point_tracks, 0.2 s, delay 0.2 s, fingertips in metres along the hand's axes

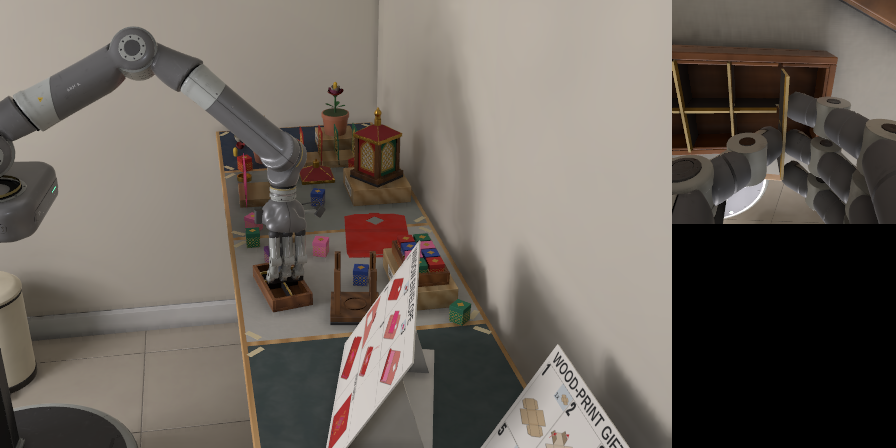R -125 108 2039, -3 95 31, 34 30 -89, 0, tips 0 -12 175, 30 9 177, 0 8 178, -30 9 177. Base. Camera 1087, 0 -89 -45
0: (281.6, 220.4, 2.002)
1: (279.8, 268.2, 2.048)
2: (282.3, 271.2, 2.030)
3 thumb: (0.000, -0.012, 0.175)
4 index: (0.030, 0.009, 0.177)
5 middle: (0.000, 0.008, 0.178)
6 ring: (-0.030, 0.009, 0.177)
base: (0.000, 0.000, 0.000)

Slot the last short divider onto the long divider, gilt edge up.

0: (281.8, 221.5, 2.005)
1: (280.0, 269.4, 2.050)
2: (282.6, 272.3, 2.032)
3 thumb: (0.000, -0.002, 0.171)
4 index: (0.030, 0.004, 0.176)
5 middle: (0.000, 0.002, 0.175)
6 ring: (-0.030, 0.004, 0.176)
